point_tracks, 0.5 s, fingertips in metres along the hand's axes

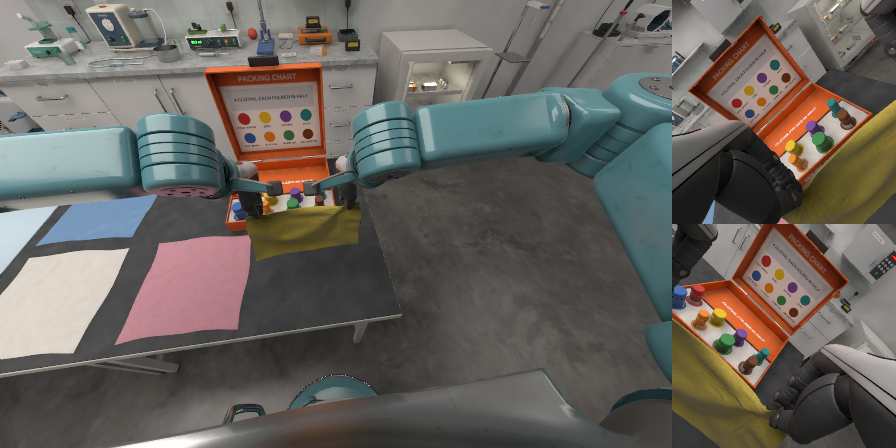R 23 -45 461, 0 62 79, -15 -78 61, 0, tips 12 41 123, 22 50 125, 3 53 124. L -159 -29 448, 0 62 79, 14 78 -61, 0, tips 15 -36 122, 21 -42 123, 5 -43 123. Base. Head -8 52. Camera 523, 0 -62 -79
0: (349.3, 150.5, 0.367)
1: (347.3, 204.8, 0.455)
2: (345.5, 197.8, 0.467)
3 thumb: (0.012, 0.041, 0.123)
4 index: (0.022, 0.050, 0.125)
5 middle: (0.003, 0.053, 0.124)
10: (234.8, 157.7, 0.354)
11: (255.3, 212.2, 0.442)
12: (256.1, 204.8, 0.455)
13 thumb: (0.015, -0.036, 0.122)
14 index: (0.021, -0.042, 0.123)
15 middle: (0.005, -0.043, 0.123)
base: (0.000, 0.000, 0.000)
head: (-0.139, 0.907)

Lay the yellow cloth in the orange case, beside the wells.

0: (349.4, 150.6, 0.367)
1: (347.3, 204.9, 0.455)
2: (345.6, 197.9, 0.468)
3 thumb: (0.019, 0.068, 0.110)
4 index: (0.019, 0.029, 0.115)
5 middle: (0.004, 0.045, 0.120)
10: (234.9, 157.7, 0.354)
11: (255.4, 212.3, 0.442)
12: (256.2, 204.7, 0.455)
13 thumb: (0.018, -0.059, 0.112)
14 index: (0.018, -0.027, 0.114)
15 middle: (0.005, -0.036, 0.119)
base: (0.021, 0.017, 0.000)
